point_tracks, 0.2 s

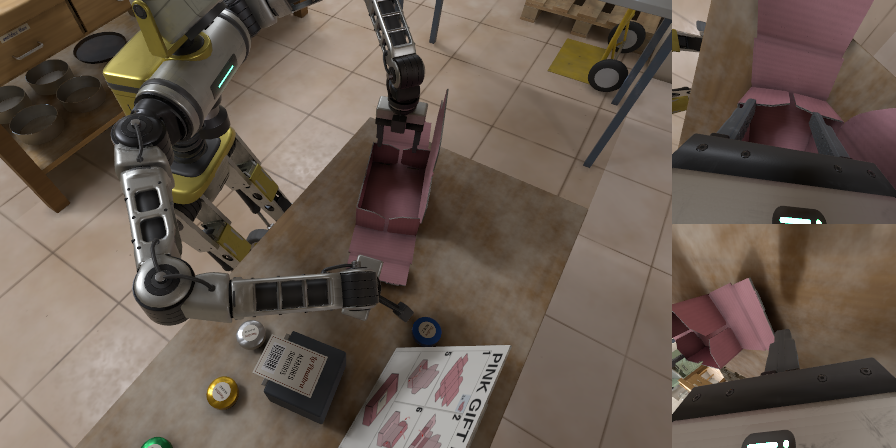R 63 128 881, 13 12 98, -29 95 -8, 0. L 153 -199 1058, 2 56 83, 97 20 -16, 76. Base. Camera 846, -2 -57 -82
0: (361.1, 286.5, 0.763)
1: (366.7, 280.3, 0.882)
2: (364.0, 289.7, 0.880)
10: (401.5, 104.6, 0.959)
11: (415.5, 146.1, 1.050)
12: (377.5, 139.6, 1.066)
base: (0.000, 0.000, 0.000)

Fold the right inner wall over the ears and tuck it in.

0: (361.8, 286.5, 0.764)
1: (367.2, 280.5, 0.883)
2: (364.4, 289.8, 0.881)
10: (400.8, 109.0, 0.970)
11: (414.9, 149.8, 1.061)
12: (377.0, 143.3, 1.077)
